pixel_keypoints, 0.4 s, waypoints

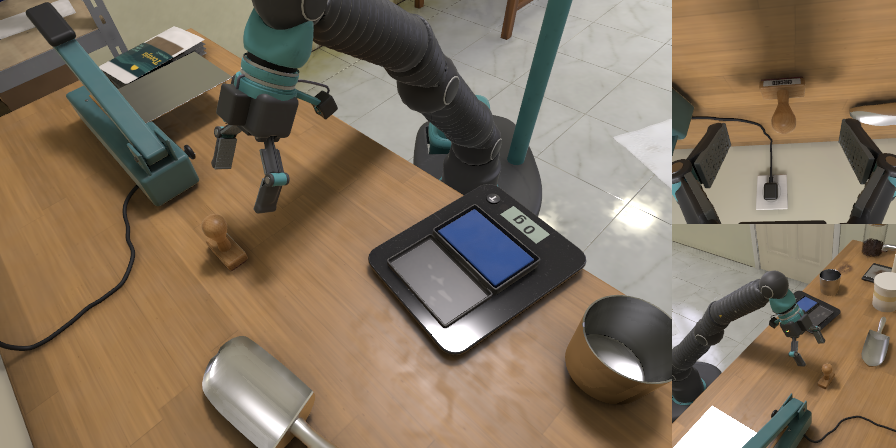R -120 -45 550, -31 82 48, 62 56 -55, 96. Camera 1376, -11 -63 -77

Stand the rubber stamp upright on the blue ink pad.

R406407580371491569415561582
